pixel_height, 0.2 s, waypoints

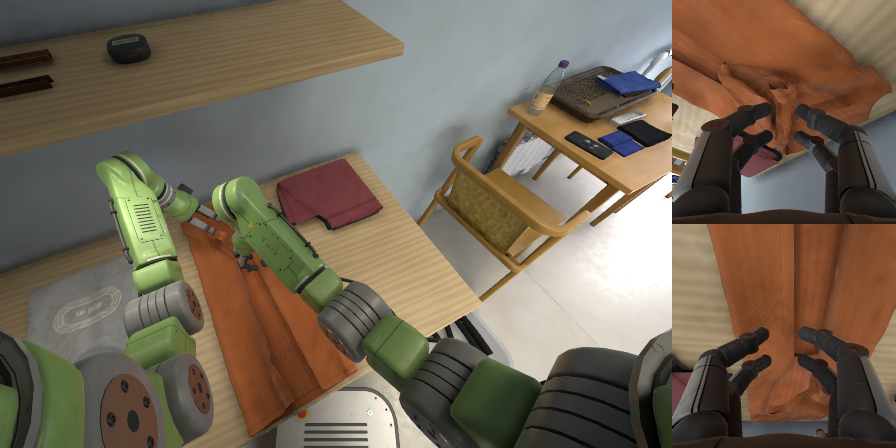R -199 667 364, -5 100 5, -86 -2 -51, 31, tips 18 -24 147, 18 24 147, -18 24 147, -18 -24 147. L -358 648 467, 28 94 20, -86 15 49, 26, tips 18 21 146, 18 -21 146, -18 -21 147, -18 21 147. Base. Head 0 54. Camera 748, 0 81 58, 100 0 0

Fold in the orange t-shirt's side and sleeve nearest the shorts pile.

R259255081500502500499t500501500i500500500m500500500r500500500 L207221100500500500499t500500500i500500500m500501500r500499500 B500500500
